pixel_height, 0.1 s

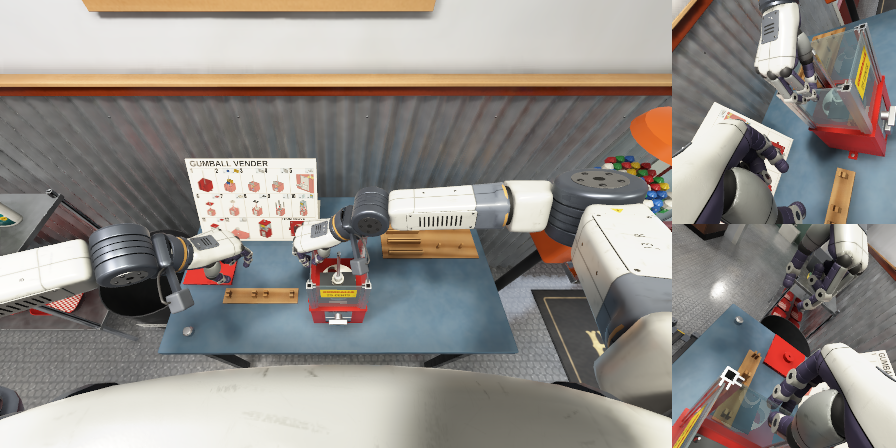R -61 583 288, -11 99 1, -99 -11 3, 0, tips 15 37 124, 24 52 126, 6 52 125, -10 43 56, -22 41 51. L -214 535 241, 0 100 0, -70 0 -71, 20, tips 15 -23 124, 15 -71 125, 6 -44 74, -10 -40 66, -21 -39 59. Base. Head 0 56. Camera 864, 0 83 56, 100 0 0

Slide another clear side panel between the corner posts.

R310260281500500500506t500496500i500506501m500504500r500499500l501499501 L235270329t500500500i500500500m500500500r500500500l501500500 B500500500 E500500
